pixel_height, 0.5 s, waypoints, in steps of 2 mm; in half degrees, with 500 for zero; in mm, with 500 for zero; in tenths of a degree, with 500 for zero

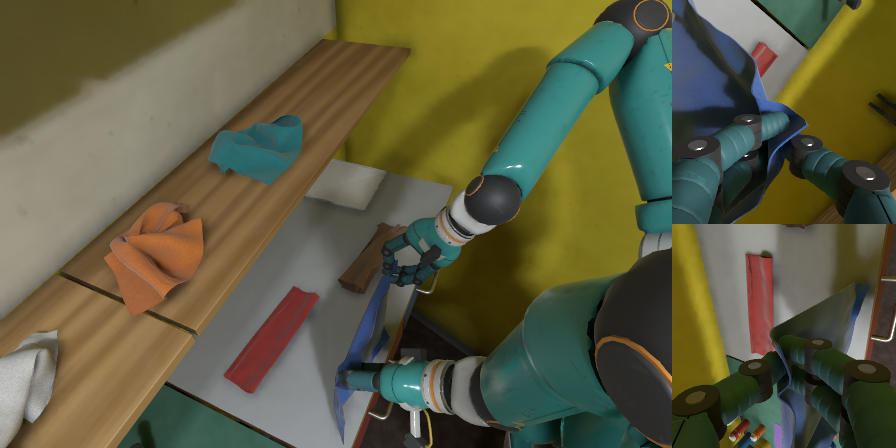R 58 577 442, -55 82 14, 75 56 -35, 0, tips 0 -5 146, 12 4 147, -12 4 148. L -25 579 253, -74 58 35, -67 -68 -29, 0, tips 0 1 145, 12 -5 147, -12 -8 148. Base. Camera 1659, -5 71 70, 100 7 0

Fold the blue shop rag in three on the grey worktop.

R392273536t500515493i500489494m500487494 L346378534498502502500t500486492i500511494m500515493
